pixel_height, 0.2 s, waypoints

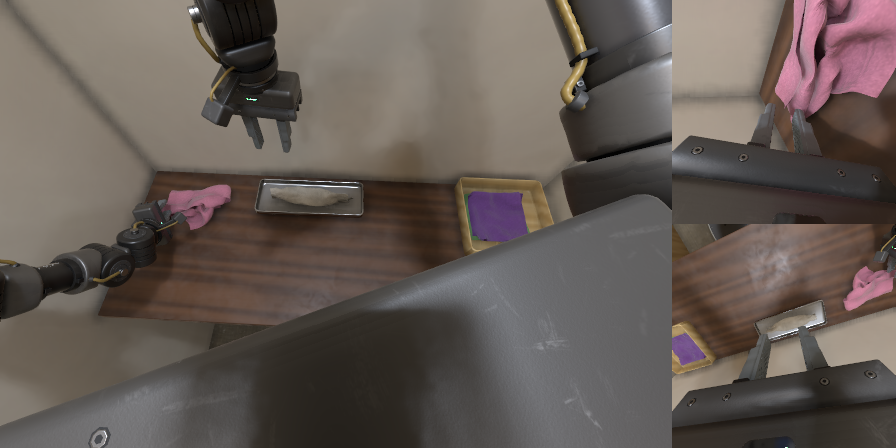R -108 380 353, 0 100 0, -99 0 16, 38. L -497 738 433, -20 54 82, 12 84 -53, 24. Base. Camera 791, 0 89 46, 100 0 0

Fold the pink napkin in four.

R272141411 L165207048498499507499 B500500500
